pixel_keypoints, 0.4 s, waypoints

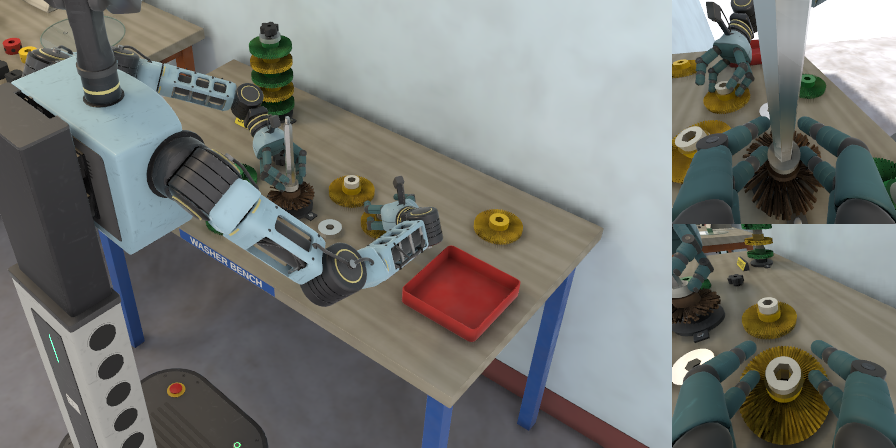R 110 -34 1866, -31 -18 93, 93 -24 27, 56, tips 19 -36 131, 19 36 131, -19 36 131, -19 -35 131. L -102 -103 1882, 49 84 -25, -84 37 -41, 27, tips 19 22 131, 19 -22 131, -19 -23 131, -19 23 131. Base. Camera 1244, 0 -75 -66

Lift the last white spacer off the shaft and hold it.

R571476477531471476564456479t500500500i500500500m500500500r500500500 L429339481444409480465397481t500500500i500500500m500510497r500491498 B500500500
